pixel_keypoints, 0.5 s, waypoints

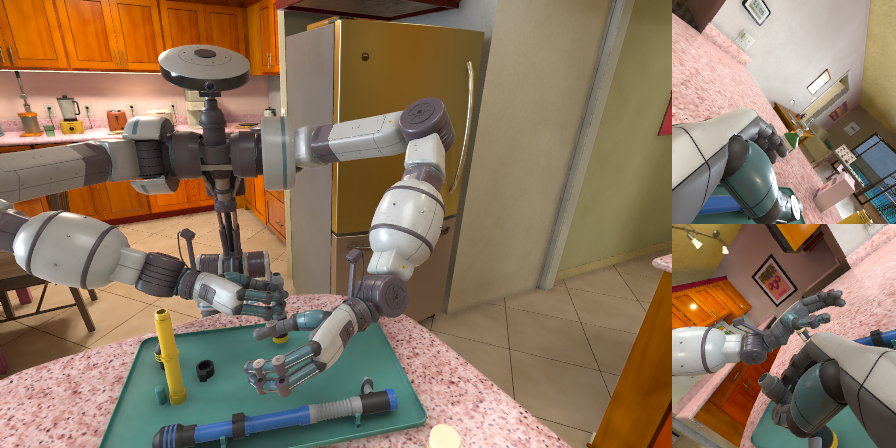R -132 154 792, 84 12 53, 47 33 -82, 20, tips 22 37 153, 29 77 154, 6 78 154. L -124 209 590, -98 20 0, -7 -38 92, 63, tips 22 -16 153, 30 -99 154, 6 -100 154. Camera 585, 2 -93 -38

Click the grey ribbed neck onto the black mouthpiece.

R387601504439599496443607512t504532488i500479492m500487495 L496667501428661504422718497t500501500i500500500m500500500
